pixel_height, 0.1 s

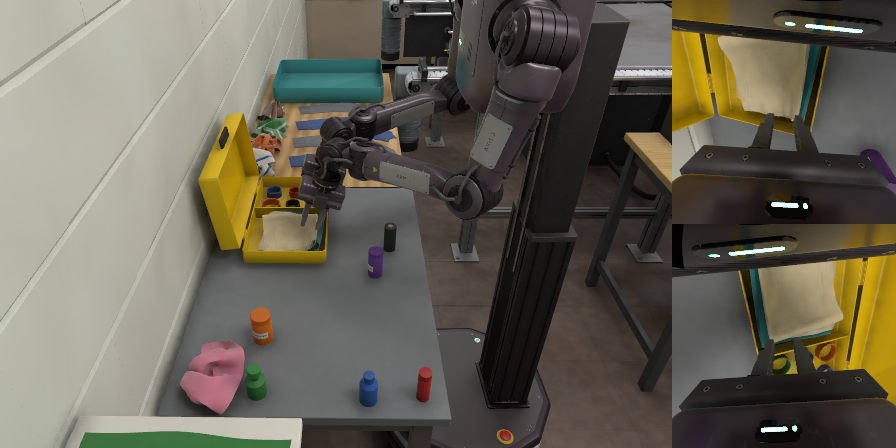R -73 806 1229, -31 95 1, -95 -31 3, 27. L -77 806 1121, -31 95 1, 95 31 -3, 28. Base. Camera 905, -1 59 81, 100 2 0

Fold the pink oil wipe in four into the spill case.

R314193115500500500500 L311217116500500500500
